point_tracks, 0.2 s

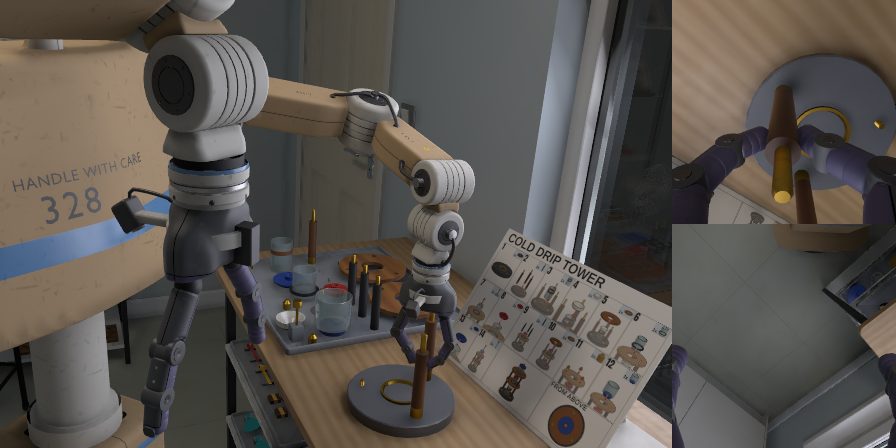R -103 120 524, -5 94 33, 39 -28 88, 126, tips 0 -74 146, 0 74 147. L 144 226 1048, -5 94 32, -91 -17 38, 15, tips 0 15 145, 0 -16 146. Base. Camera 687, 5 -94 -33
0: (209.2, 232.0, 0.485)
1: (155.7, 414.3, 0.460)
2: (255.5, 328.9, 0.588)
3: (0.000, -0.074, 0.146)
4: (0.000, 0.074, 0.147)
10: (427.3, 292.4, 1.009)
11: (410.7, 354.7, 1.055)
12: (430.7, 360.0, 1.041)
13: (0.000, 0.015, 0.145)
14: (0.000, -0.016, 0.146)
base: (0.000, 0.000, 0.000)

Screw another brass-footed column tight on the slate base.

0: (209.2, 232.4, 0.485)
1: (155.7, 414.8, 0.460)
2: (255.5, 329.1, 0.588)
10: (427.8, 292.5, 1.009)
11: (416.8, 354.7, 1.055)
12: (425.2, 360.2, 1.040)
13: (0.000, -0.002, 0.137)
14: (0.000, 0.014, 0.131)
